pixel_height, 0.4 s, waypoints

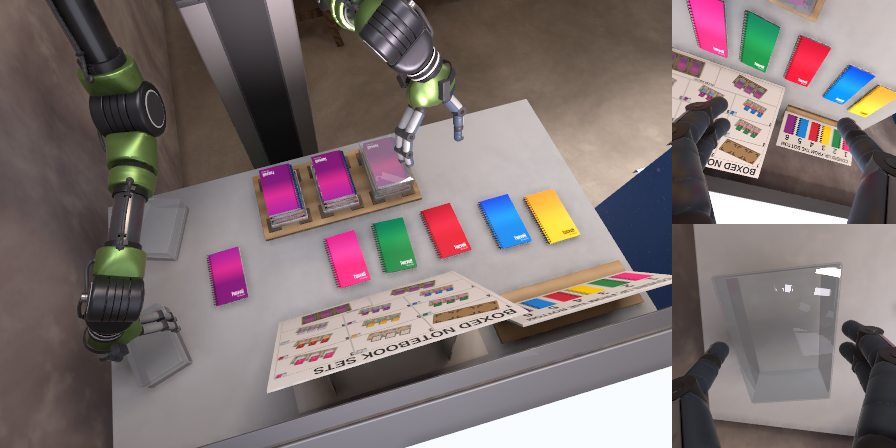R -454 819 102, 0 100 0, 85 0 53, 111, tips 0 -65 145, 12 63 147, -12 63 146. L 150 620 435, 13 88 -45, 87 12 48, 107, tips 0 62 145, 12 -62 147, -12 -62 147. Base. Camera 881, -5 91 40, 100 6 0

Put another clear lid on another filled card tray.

R147340053501499499499t500502500i500498500m500498500 L431144261500500500500t500500500i500500500m500500500 B500500500
